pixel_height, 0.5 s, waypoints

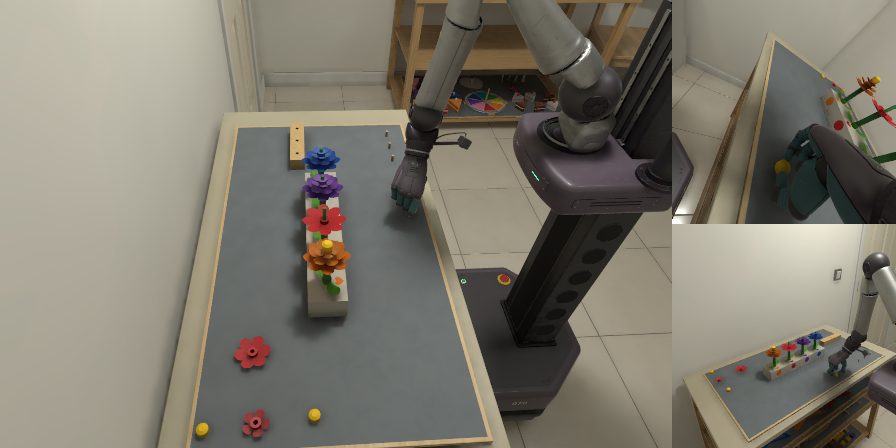R 204 794 819, 0 100 0, -29 0 -96, 7, tips 18 31 107, 18 62 108, 7 43 64, -10 41 57, -22 41 52. Base. Camera 819, 1 72 70, 100 -2 0

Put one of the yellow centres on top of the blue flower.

R390178117500528500493t500505498i501494497m500501499r499503498l500500500 B500500500
